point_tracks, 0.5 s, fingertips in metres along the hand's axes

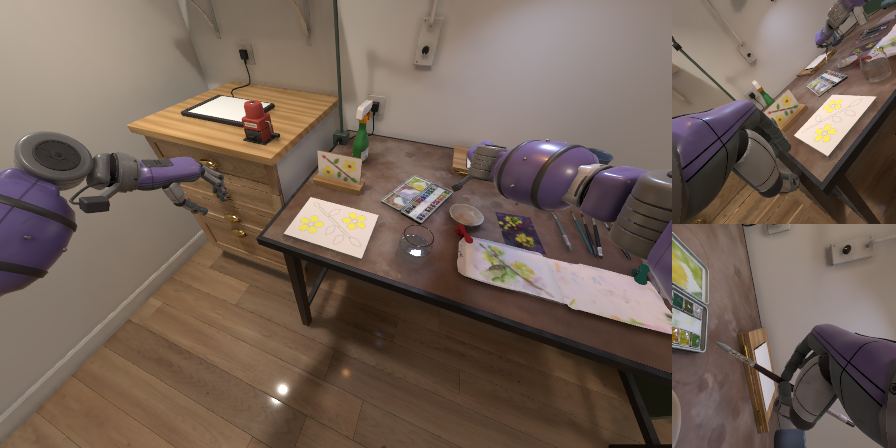R 452 -163 700, 69 29 66, -10 -87 49, 0, tips 18 37 106, 19 54 108, 6 45 63, -10 43 56. L -272 -47 504, 20 52 83, -69 68 -26, 32, tips 15 -23 124, 21 -70 126, 4 -70 125, -13 -71 122. Base. Camera 522, 0 -69 -72
0: (472.4, 149.3, 0.621)
1: (485.6, 171.7, 0.695)
2: (482.9, 166.8, 0.705)
3 thumb: (0.018, 0.037, 0.106)
4 index: (0.019, 0.054, 0.108)
5 middle: (0.006, 0.045, 0.063)
6 ring: (-0.010, 0.043, 0.056)
10: (165.9, 160.5, 0.405)
11: (200.5, 209.3, 0.497)
12: (220.1, 193.8, 0.511)
13 thumb: (0.015, -0.023, 0.124)
14 index: (0.021, -0.070, 0.126)
15 middle: (0.004, -0.070, 0.125)
16 ring: (-0.013, -0.071, 0.122)
base: (0.000, 0.000, 0.000)

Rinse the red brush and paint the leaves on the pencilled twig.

0: (470.2, 158.8, 0.656)
1: (482.0, 179.2, 0.733)
2: (479.8, 174.1, 0.742)
3 thumb: (0.018, 0.049, 0.100)
4 index: (0.022, 0.041, 0.097)
10: (165.9, 160.5, 0.405)
11: (200.5, 209.4, 0.497)
12: (220.1, 193.8, 0.511)
13 thumb: (0.015, -0.024, 0.124)
